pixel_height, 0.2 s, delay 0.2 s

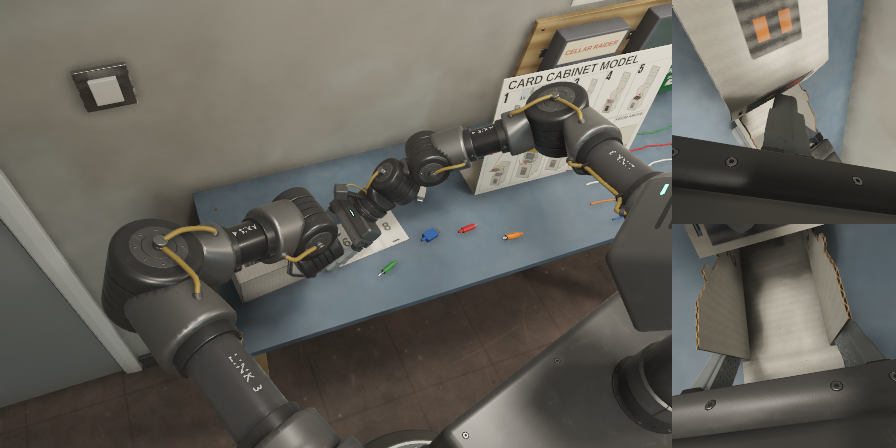R 29 962 581, -65 69 -32, -45 0 89, 82. L -22 888 549, -14 82 56, 5 -55 83, 0. Camera 979, 5 83 55, 100 -6 0

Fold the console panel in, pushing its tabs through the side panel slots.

R322247016500500500499 L295242088500500500502
